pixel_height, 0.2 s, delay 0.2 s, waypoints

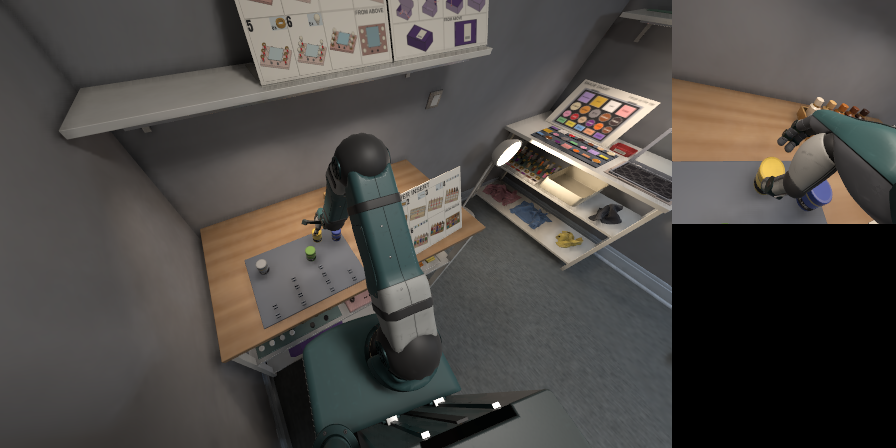R -83 756 588, -33 94 2, 6 0 100, 51, tips 15 14 125, 23 80 126, 6 80 126. Base. Head -16 51. Camera 859, 0 78 62, 100 0 0

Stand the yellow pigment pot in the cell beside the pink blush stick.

R316226099500500500501t500500500i500500500m500500500 B500500500 E502500
